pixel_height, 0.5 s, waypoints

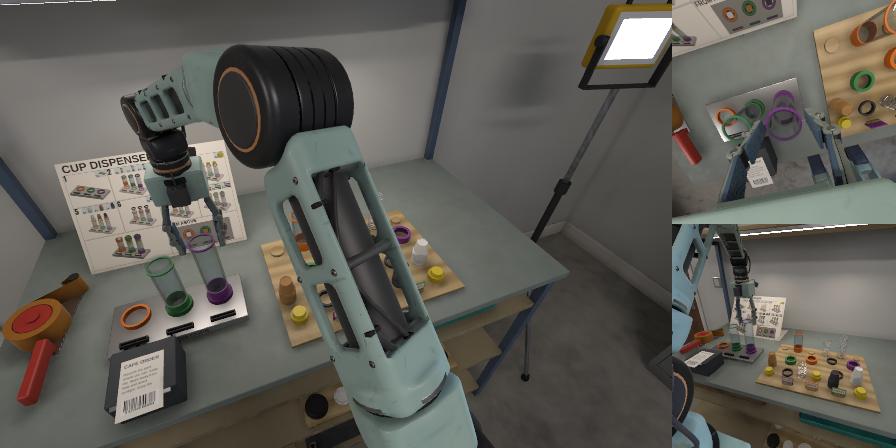R -290 482 508, 0 100 0, 94 0 34, 70. Base. Camera 691, 0 65 76, 100 0 0

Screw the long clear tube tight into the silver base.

R199240210499546501478 B500500500
